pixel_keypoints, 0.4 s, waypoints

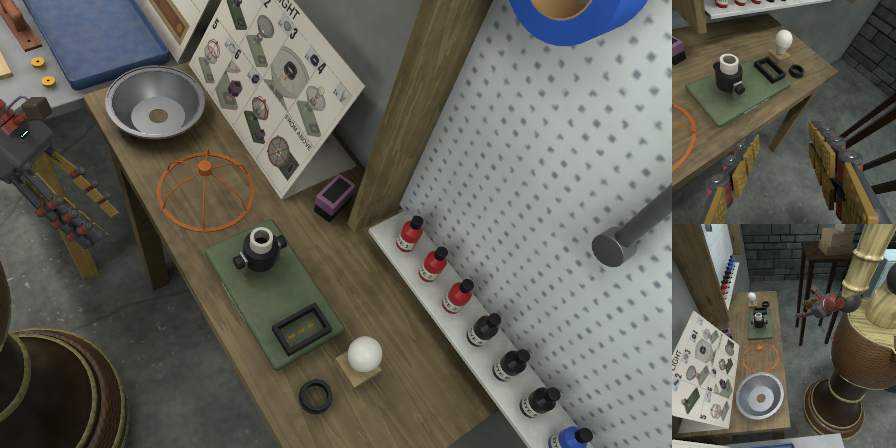R -355 -9 855, 57 68 46, -12 62 -77, 56. Base. Camera 1896, 15 -51 -85

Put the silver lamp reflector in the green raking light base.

R194350574259407581265420613 B500500500
